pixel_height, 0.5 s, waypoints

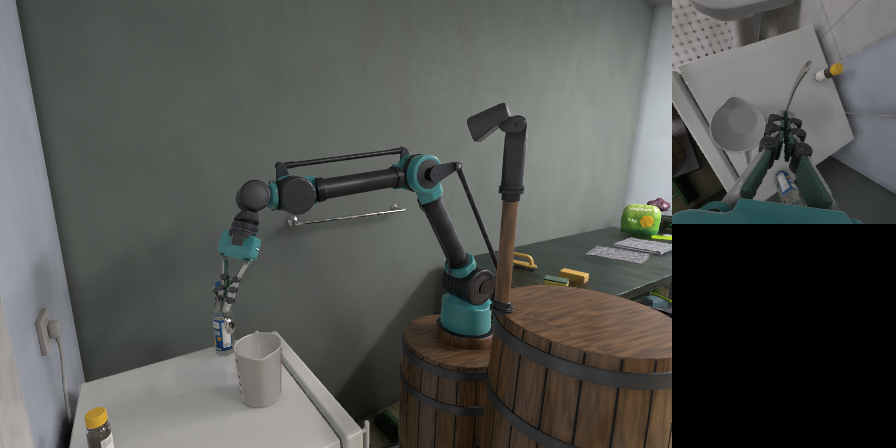R -259 335 742, -23 90 -38, -97 -20 11, 1. Camera 590, 0 20 98, 100 2 0

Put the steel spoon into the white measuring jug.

R250300254465504496499
